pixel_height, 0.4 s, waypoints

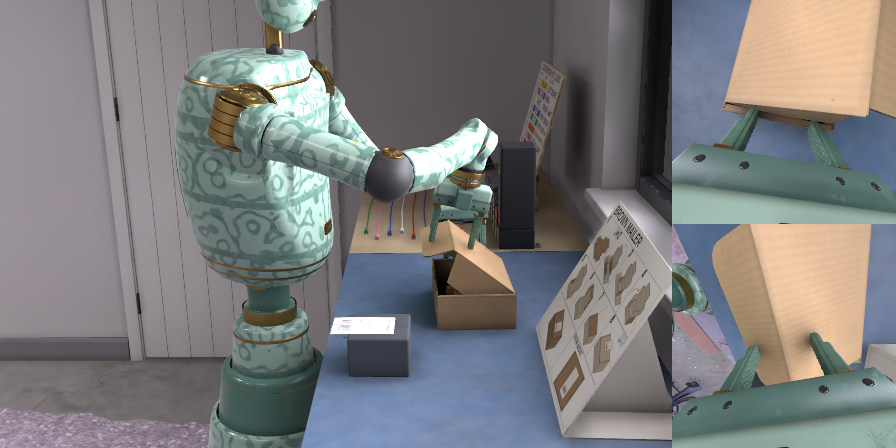R 216 540 1716, -22 98 1, 97 22 -5, 71. L 262 618 1859, -3 86 -50, -100 0 6, 70. Base. Camera 702, -1 28 96, 100 4 0

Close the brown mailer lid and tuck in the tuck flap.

R451244150498500466494 L463255077501500499501 B500500500
